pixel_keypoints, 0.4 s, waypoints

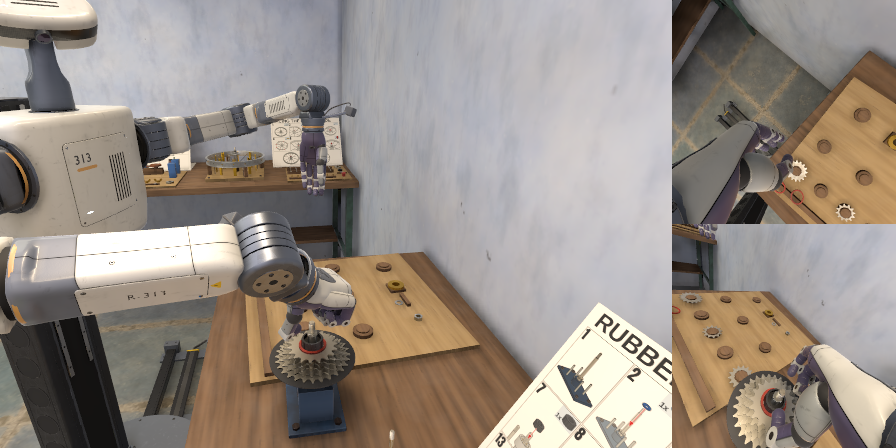R -36 154 609, -14 82 56, 73 -30 62, 30, tips 16 16 107, 16 78 108, 6 43 74, -10 41 65, -22 39 59. L -49 -113 1082, -2 93 -36, -2 -36 -93, 31, tips 24 -57 117, 21 -103 125, 4 -103 125, -12 -104 122, -28 -102 103. Base. Camera 526, 0 -93 -36

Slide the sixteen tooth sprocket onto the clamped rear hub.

R484537487461642485489619491t499500500i500500500m500500500r500499501l501500500 L483380500481429496482444504t500500500i500500500m500500500r500500500l500500500 B500500500
